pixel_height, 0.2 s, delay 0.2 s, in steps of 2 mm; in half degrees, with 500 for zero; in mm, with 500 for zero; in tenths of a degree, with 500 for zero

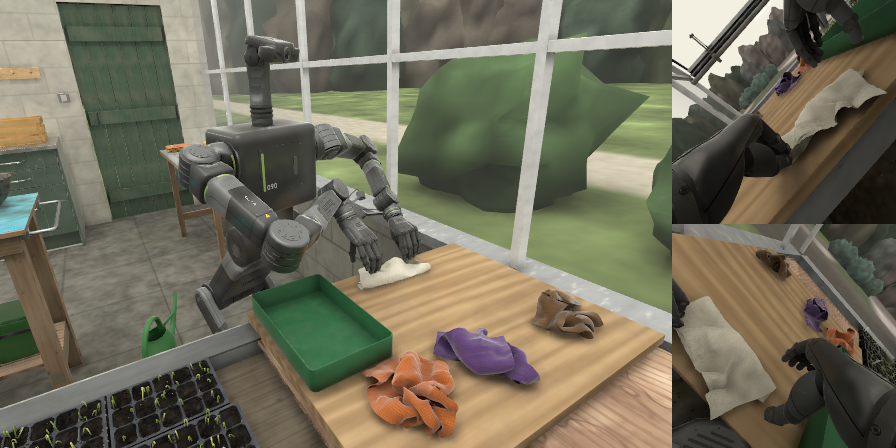R 63 528 1049, -1 100 0, 72 0 -69, 74, tips 15 2 124, 21 91 126, 4 91 125, -13 92 122, -27 93 108. L 205 579 1183, 20 91 -35, -20 39 90, 0, tips 14 -44 125, 21 -52 126, 4 -48 126, -12 -47 122, -28 -49 109. Base. Camera 1379, -1 36 93, 100 4 0

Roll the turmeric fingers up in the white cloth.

R364262425t500500500i500500500m500500500r500500500l499500501 L405256400500500500501t502487496i499510497m500505497r500499500l500500500 B500500500
